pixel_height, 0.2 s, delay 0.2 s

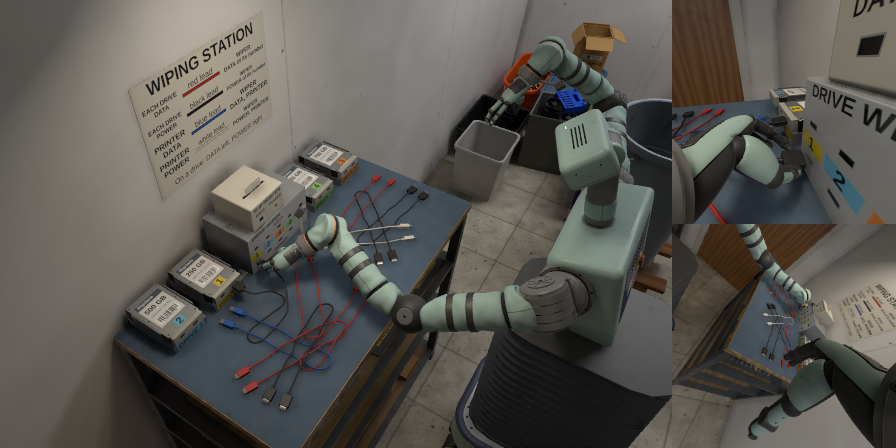R 479 899 1311, -9 98 15, -85 0 -53, 81, tips 13 -10 103, 18 89 104, 3 90 105. L -187 1092 918, -65 69 31, 49 8 87, 8, tips 13 -24 104, 18 -52 105, 6 -38 52. Base. Camera 1132, 0 71 70, 100 0 0

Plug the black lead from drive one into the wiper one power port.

R502115233t500500500 L264264037522492510492t504480493i498519492m500500500 B500500500
